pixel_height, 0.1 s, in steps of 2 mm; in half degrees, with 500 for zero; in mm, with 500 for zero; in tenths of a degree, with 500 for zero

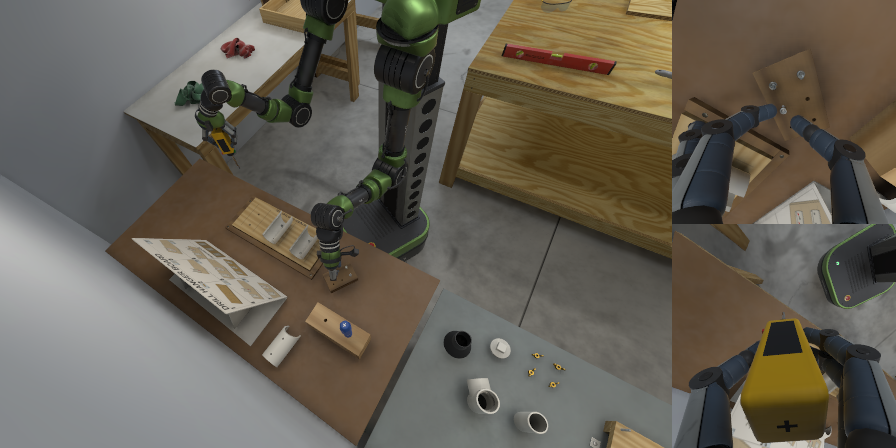R -502 814 851, 1 100 1, 99 -1 11, 35, tips 0 -26 144, 12 26 146, -12 27 146. L -116 1002 417, 0 100 1, -3 1 -100, 52, tips 0 16 146, 12 -16 147, -12 -90 138. Base. Camera 1907, -10 86 51, 99 11 0

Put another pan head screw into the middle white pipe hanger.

R224142547500500500485t500532487i500469486m500473490 L335269447499500500501t500501499i500500500m500501500 B500500500
